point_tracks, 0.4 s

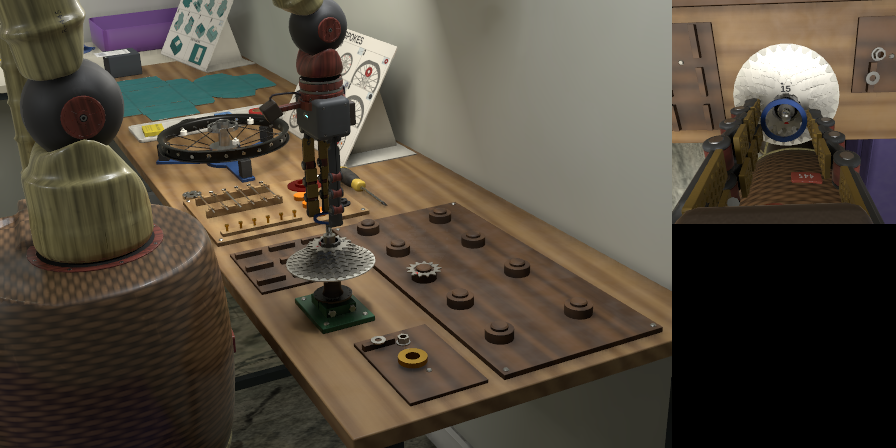R -13 -25 1395, 5 92 39, 41 33 -85, 44. Camera 1487, -6 -92 -38
0: (322.7, 131.4, 1.348)
1: (318.6, 200.1, 1.422)
2: (335.3, 213.3, 1.368)

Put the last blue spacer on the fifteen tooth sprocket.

0: (323.8, 151.2, 1.359)
1: (320.7, 219.3, 1.429)
2: (335.8, 231.6, 1.380)
